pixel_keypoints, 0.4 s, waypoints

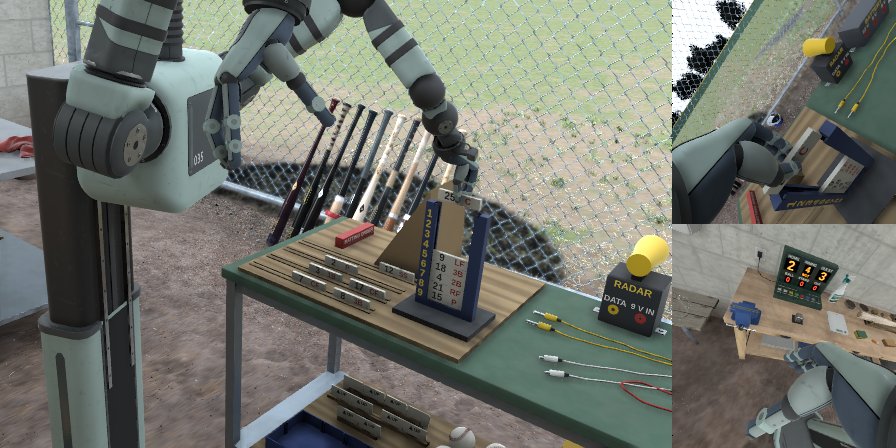R -52 -81 642, 39 91 17, -86 42 -30, 81, tips 13 -10 103, 18 89 104, 3 90 105, -11 90 102. L 263 -57 1457, -8 93 35, -69 20 -69, 4, tips 13 -30 104, 18 -46 105, 3 -46 105, -10 -44 102. Base. Camera 766, 7 -93 -37

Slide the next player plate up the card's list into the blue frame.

R390184501489338501395399501 L630385504620469505624467502t500489496i499506498m500502499r500502499 B500500499
